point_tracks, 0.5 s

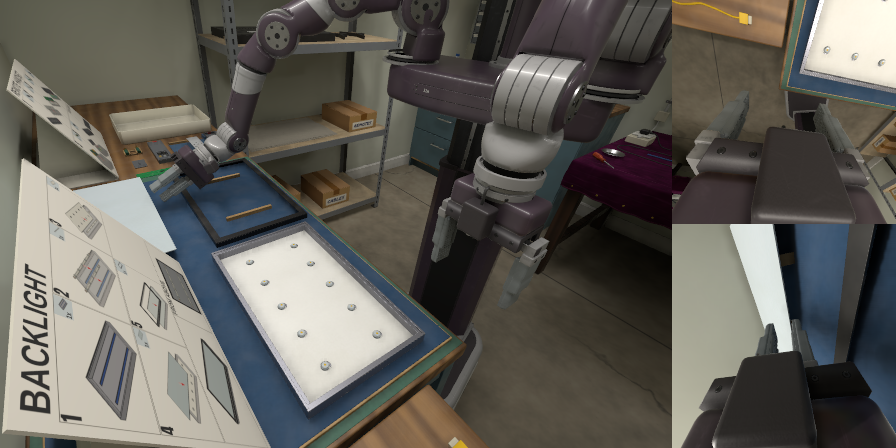R -432 -80 827, -74 64 -18, 33 59 74, 24. L 180 63 442, -4 83 56, -59 -47 66, 94. Base. Camera 1306, 5 -82 -57
0: (199.5, 160.7, 0.848)
1: (153.3, 184.5, 0.811)
2: (166.0, 196.2, 0.843)
10: (500.5, 190.6, 0.375)
11: (437.7, 248.4, 0.480)
12: (512.1, 297.8, 0.404)
base: (0.000, 0.000, 0.000)

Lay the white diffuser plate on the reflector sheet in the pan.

0: (186.0, 170.6, 0.840)
1: (138.0, 194.3, 0.800)
2: (151.1, 206.0, 0.833)
10: (500.3, 190.9, 0.375)
11: (437.5, 248.7, 0.480)
12: (511.9, 298.1, 0.404)
